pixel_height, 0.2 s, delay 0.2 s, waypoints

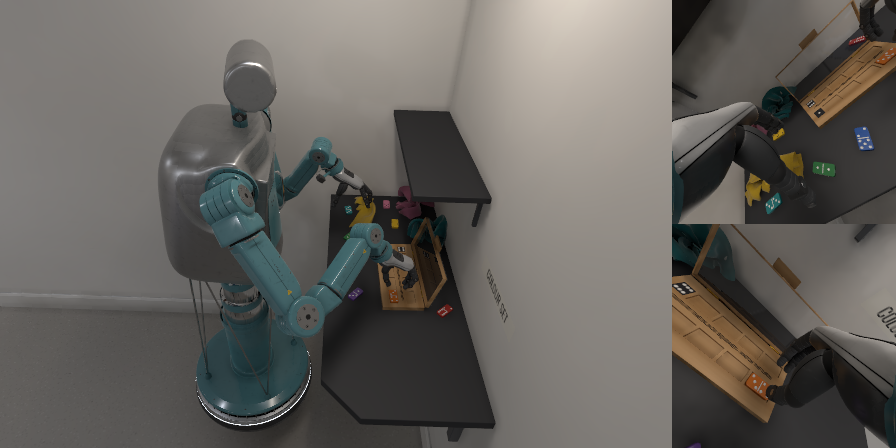R 204 886 859, 0 100 0, 100 0 2, 33, tips 15 23 124, 21 71 125, 4 71 125. L 72 813 1155, 0 100 0, -100 0 -4, 96, tips 15 12 123, 21 -106 124, 4 -106 125. Base. Camera 961, 2 61 79, 100 -3 0

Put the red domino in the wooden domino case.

R389279075500500500501t500499500i500499500m500501500 L350203148 B523500486
